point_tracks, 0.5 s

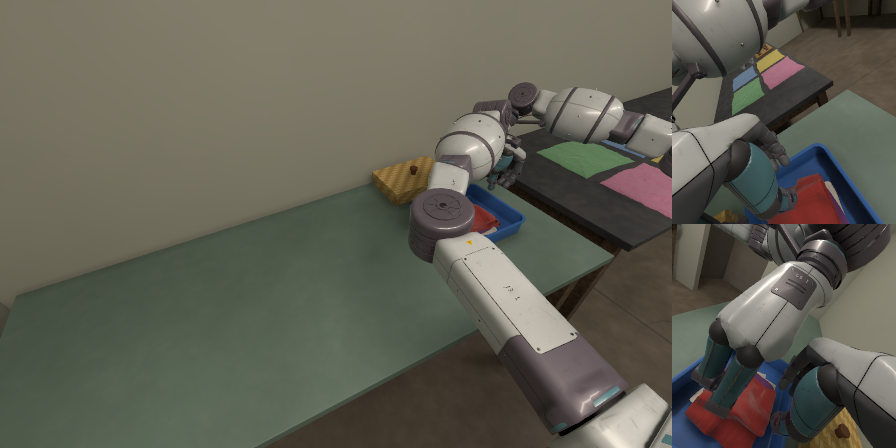R 485 -184 1099, -6 78 62, -90 22 -37, 36, tips 21 30 153, 30 86 154, 6 86 154. L 525 -131 1031, -5 79 60, -90 22 -37, 35, tips 21 -30 153, 30 -85 154, 6 -86 154. Base. Camera 773, -5 -76 -65
0: (488.8, 136.0, 1.025)
1: (482.3, 168.1, 1.109)
2: (470.3, 170.6, 1.089)
3: (0.021, 0.030, 0.153)
4: (0.030, 0.086, 0.154)
5: (0.006, 0.086, 0.154)
10: (512.3, 147.5, 0.958)
11: (491.7, 184.0, 1.021)
12: (504.0, 181.0, 1.041)
13: (0.021, -0.030, 0.153)
14: (0.030, -0.085, 0.154)
15: (0.006, -0.086, 0.154)
base: (0.000, 0.000, 0.000)

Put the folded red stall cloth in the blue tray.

0: (493.2, 128.8, 1.005)
1: (488.2, 161.5, 1.093)
2: (472.5, 164.8, 1.067)
3: (0.021, 0.021, 0.153)
4: (0.030, 0.094, 0.154)
5: (0.006, 0.095, 0.154)
10: (508.2, 148.1, 0.925)
11: (486.1, 186.3, 0.987)
12: (502.7, 181.3, 1.013)
13: (0.021, -0.021, 0.153)
14: (0.030, -0.095, 0.154)
15: (0.006, -0.096, 0.154)
